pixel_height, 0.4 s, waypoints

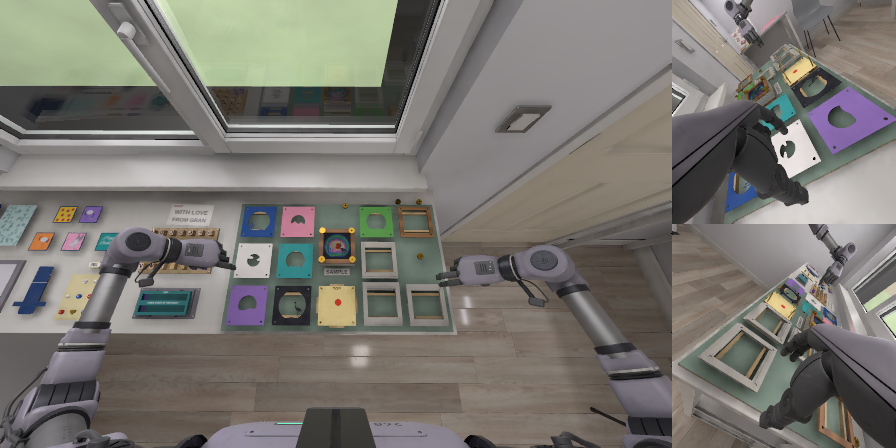R 365 689 85, 0 100 0, -100 0 1, 84, tips 15 -3 124, 25 95 126, 5 97 125, -11 40 66, -27 38 60. L -362 694 133, 0 100 0, -100 0 -5, 54, tips 15 3 124, 24 -90 125, 5 -44 75, -11 -40 66, -27 -38 59. Base. Head 0 69. Camera 814, 0 93 36, 100 0 0

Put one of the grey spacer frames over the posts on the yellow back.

R449300073500500500468t500517500i498484500m500482500r500500500l500500500 L236258056500486500479t500483485i499511486m500500500r500501500l500500500 B500500500 E499500
